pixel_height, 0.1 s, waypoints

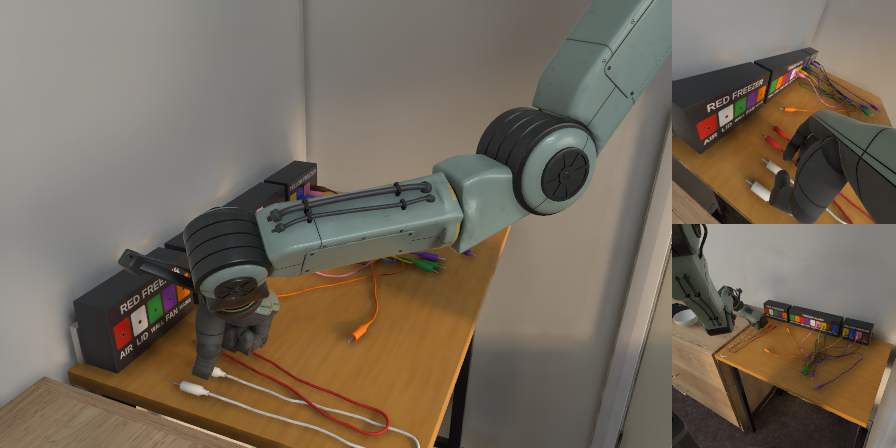R -156 469 600, -28 96 0, 24 7 97, 8, tips 22 37 129, 24 75 131, 8 53 90, -13 49 80. Camera 494, 0 41 91, 100 0 0

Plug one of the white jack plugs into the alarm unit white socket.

R214367014500497500499t500500499i500500500m500500500r500499500
